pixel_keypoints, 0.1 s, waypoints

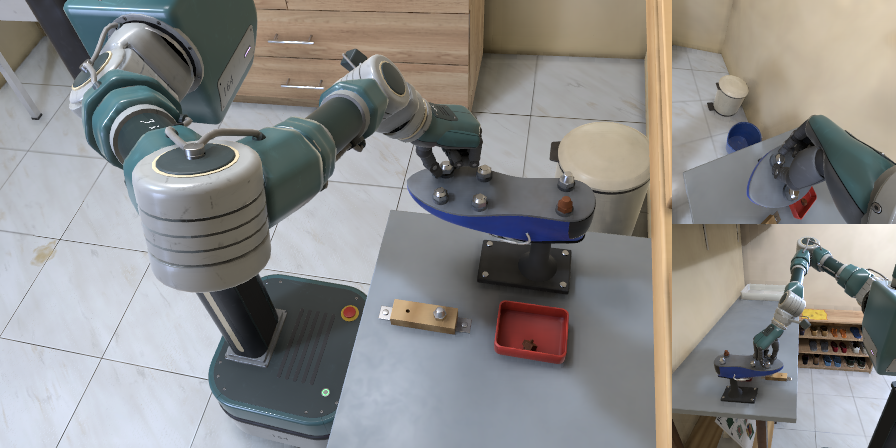R 161 -85 919, 16 60 78, 91 -39 11, 6, tips 15 30 125, 16 60 126, 7 44 74, -10 40 66, -21 39 60. Base. Camera 896, -16 -60 -78

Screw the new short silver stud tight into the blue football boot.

R606318501603414503616408500t501513496i502489496m500500497r500500498l500500498 B499500500
